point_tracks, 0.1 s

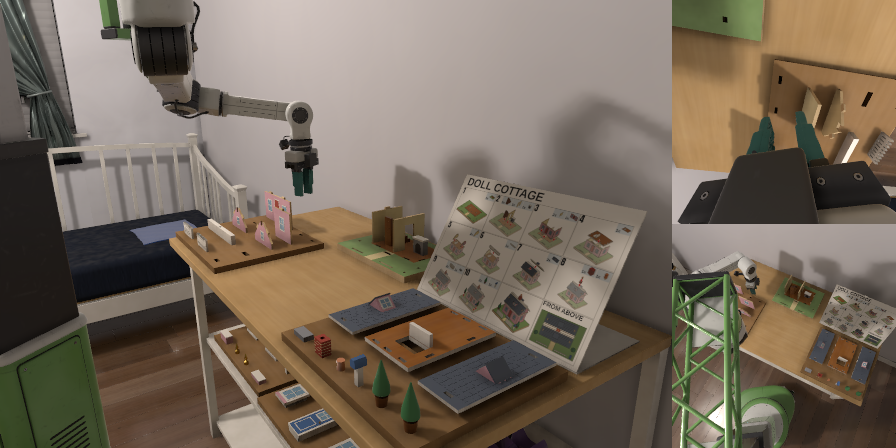R -97 -99 1519, 4 96 29, -63 25 -73, 30. Base. Camera 1314, -3 -96 -29
0: (300.3, 149.6, 1.485)
1: (308.3, 188.1, 1.537)
2: (296.9, 191.4, 1.501)
base: (0.000, 0.000, 0.000)

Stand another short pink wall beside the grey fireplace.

0: (289.9, 151.3, 1.489)
1: (299.0, 189.7, 1.540)
2: (285.7, 192.8, 1.508)
